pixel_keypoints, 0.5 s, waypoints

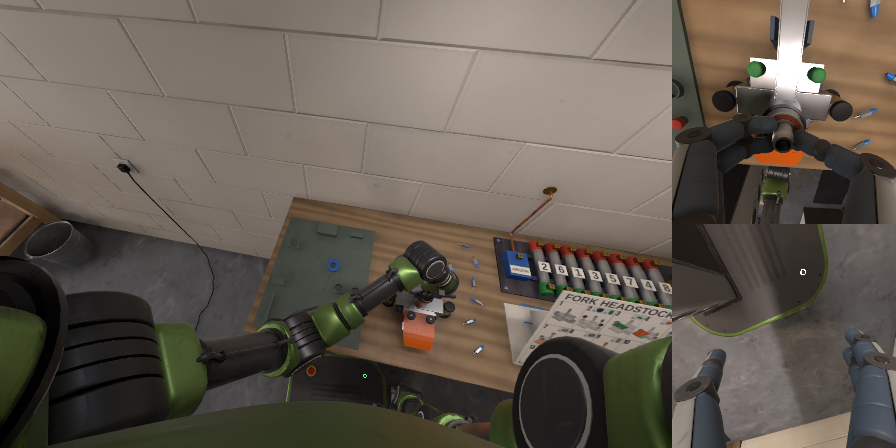R 206 710 957, 3 47 88, 37 -83 42, 126, tips 0 -75 146, 12 74 147, -12 74 147. L 279 218 782, 0 54 84, 98 17 -11, 14, tips 0 16 126, 12 -15 129, -12 -15 130. Base. Camera 1726, 0 -54 -84

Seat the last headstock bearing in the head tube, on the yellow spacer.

R559789500t500500500 L603581489601606487577598493t500525512i500480510m500479509 B500500500
